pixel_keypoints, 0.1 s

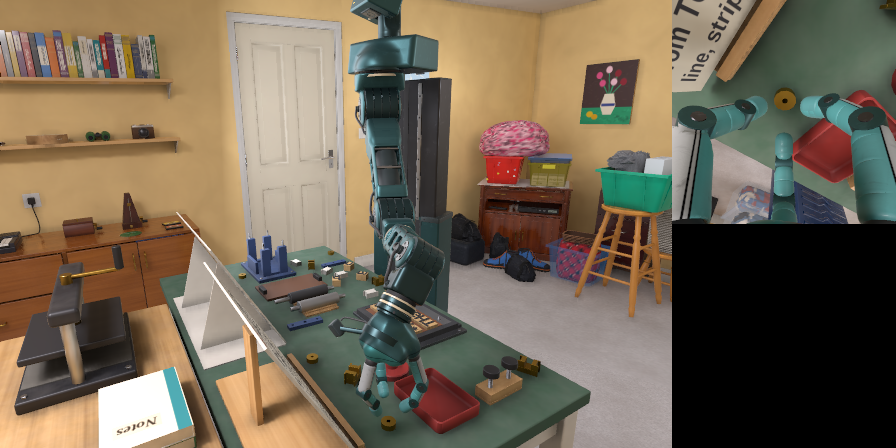R 89 297 693, 2 97 26, 77 -18 61, 36, tips 0 -26 152, 23 13 152, -23 13 152. Base. Camera 526, -3 -97 -26

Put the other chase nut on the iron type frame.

R552667500539773500562750500t500501500i500500500m500500500 B500500500
